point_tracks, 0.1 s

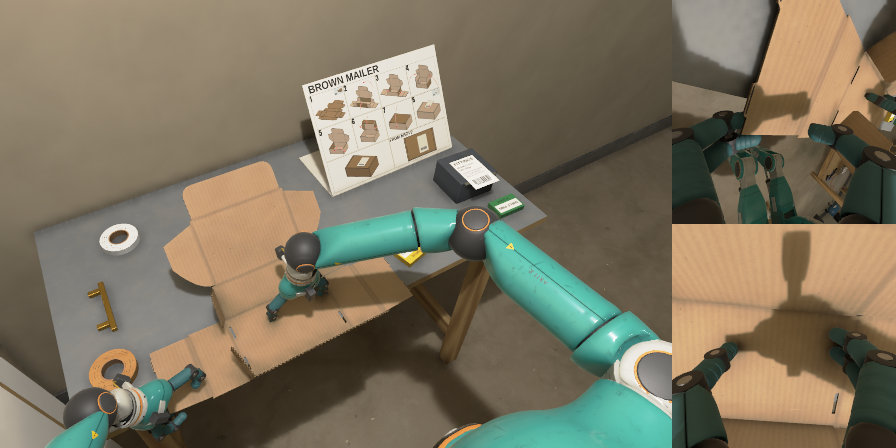R -89 172 1079, -13 52 85, 79 -46 41, 102, tips 0 -61 145, 12 57 147, -12 60 145. L -279 333 936, 35 23 91, 52 -85 1, 47, tips 0 33 129, 12 -32 130, -12 -31 131. Base. Camera 930, 1 -68 -74
0: (298.6, 277.9, 0.977)
1: (271.3, 315.8, 1.054)
2: (317.1, 286.7, 1.104)
3: (0.000, -0.061, 0.145)
4: (0.012, 0.057, 0.147)
5: (-0.012, 0.060, 0.145)
10: (144.5, 403.9, 0.827)
11: (198.2, 382.3, 0.936)
12: (179.8, 412.3, 0.935)
13: (0.000, 0.033, 0.129)
14: (0.012, -0.032, 0.130)
15: (-0.012, -0.031, 0.131)
base: (0.000, 0.000, 0.000)

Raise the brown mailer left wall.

0: (299.9, 282.6, 0.990)
1: (274.3, 319.4, 1.068)
2: (317.8, 291.2, 1.115)
3: (0.000, -0.058, 0.145)
5: (-0.012, 0.057, 0.147)
10: (143.7, 384.8, 0.816)
11: (203.9, 371.6, 0.916)
12: (182.1, 398.5, 0.920)
14: (0.012, -0.032, 0.131)
